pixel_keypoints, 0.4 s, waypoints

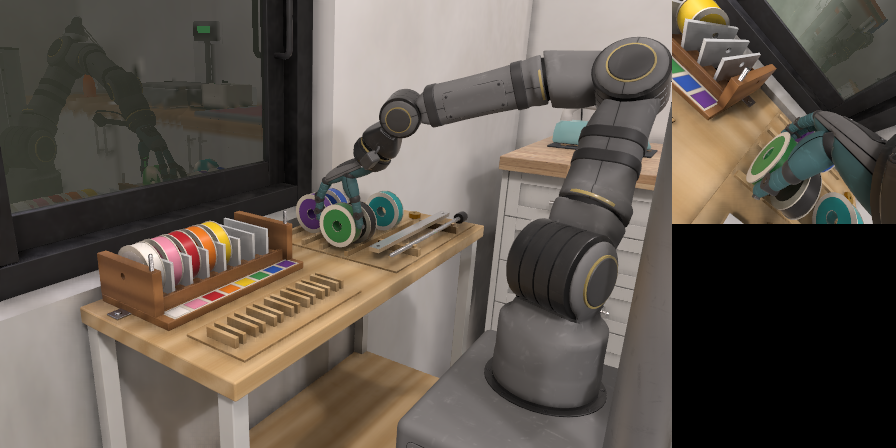R 6 -11 957, -3 95 30, -81 -20 55, 70, tips 13 -4 105, 18 78 106, 4 79 105. Base. Camera 322, 2 -95 -30

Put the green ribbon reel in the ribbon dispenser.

R490317450504433460468419453t500514502i500490501m500494500 B500500500
